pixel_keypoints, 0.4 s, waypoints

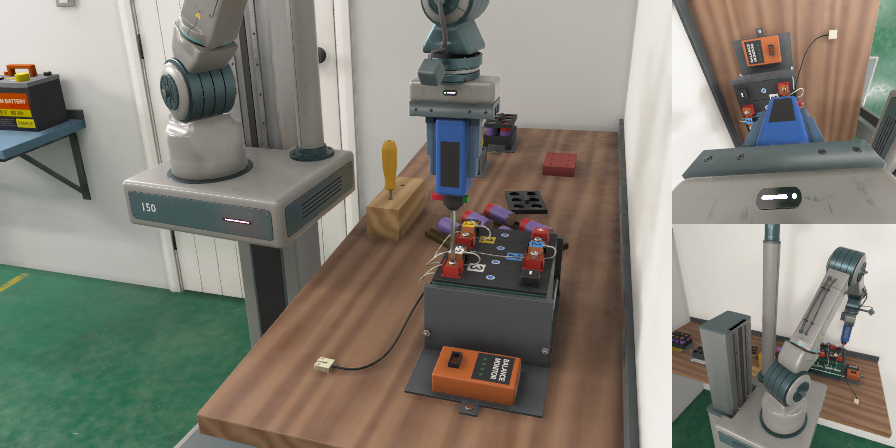R 162 -80 904, 6 92 39, -92 -11 39, 42. Base. Camera 583, -6 -91 -40

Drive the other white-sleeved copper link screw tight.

R617291503634423505597418501
